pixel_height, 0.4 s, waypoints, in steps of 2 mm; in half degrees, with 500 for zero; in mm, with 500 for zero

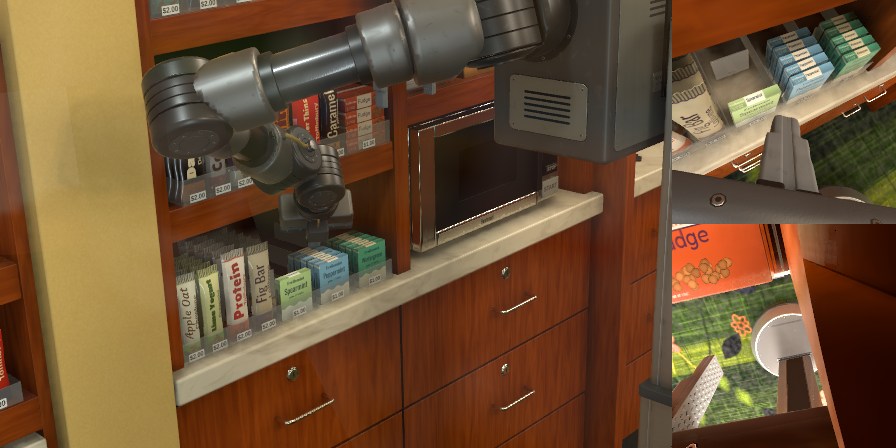R 100 430 1865, 0 100 0, 71 0 70, 110. L -63 621 1696, -8 71 70, 99 0 11, 0. Camera 1627, -1 33 94, 100 4 0

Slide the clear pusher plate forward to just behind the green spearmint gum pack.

R405092599 L296251478517450506501
